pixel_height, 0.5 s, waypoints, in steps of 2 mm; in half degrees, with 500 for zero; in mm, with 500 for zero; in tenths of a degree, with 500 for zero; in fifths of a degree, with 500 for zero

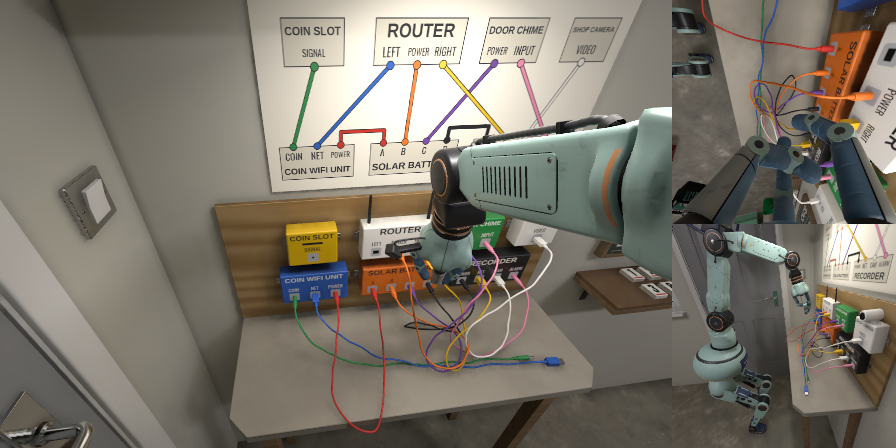R 187 413 419, 7 97 21, 34 -22 91, 29, tips 0 29 102, 17 9 147, -16 10 147. Base. Head -8 34. Camera 1428, 0 56 83, 100 0 0

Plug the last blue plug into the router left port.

R520308497493551504499t500500500i500500500m500500500 B500500500
